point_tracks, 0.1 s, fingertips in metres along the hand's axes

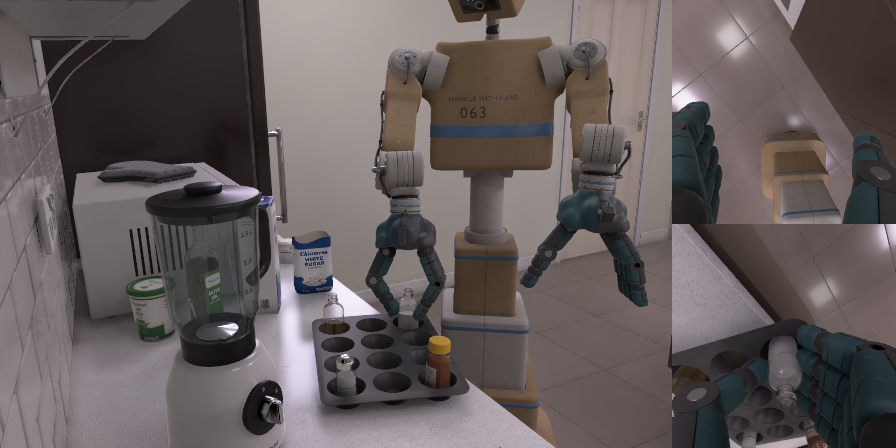R 141 158 1070, 3 100 1, 97 -3 -23, 29, tips 0 -30 178, 43 25 183, 14 25 183, -14 25 183, -43 25 183. L 475 112 1054, -7 98 16, -98 -10 18, 156, tips 0 97 180, 43 -93 183, 14 -93 183, -14 -93 183, -43 -93 183. Camera 1409, -4 -97 -26
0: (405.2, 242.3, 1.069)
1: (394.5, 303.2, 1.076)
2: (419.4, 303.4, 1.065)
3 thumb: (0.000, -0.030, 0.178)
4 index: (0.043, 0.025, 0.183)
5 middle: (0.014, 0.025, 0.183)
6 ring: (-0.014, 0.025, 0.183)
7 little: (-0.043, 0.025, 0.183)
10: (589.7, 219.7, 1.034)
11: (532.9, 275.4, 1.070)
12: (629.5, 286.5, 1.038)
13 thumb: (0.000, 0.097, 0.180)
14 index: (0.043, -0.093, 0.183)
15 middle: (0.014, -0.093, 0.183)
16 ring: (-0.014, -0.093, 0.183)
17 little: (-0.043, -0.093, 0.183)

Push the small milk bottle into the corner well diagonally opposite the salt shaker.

0: (405.4, 243.0, 1.072)
1: (398.1, 303.8, 1.077)
2: (415.5, 304.0, 1.069)
3 thumb: (0.000, -0.003, 0.168)
4 index: (0.043, 0.014, 0.179)
5 middle: (0.014, 0.013, 0.179)
6 ring: (-0.014, 0.012, 0.178)
7 little: (-0.043, 0.013, 0.179)
10: (589.4, 219.0, 1.036)
11: (532.7, 274.6, 1.071)
12: (629.2, 285.7, 1.039)
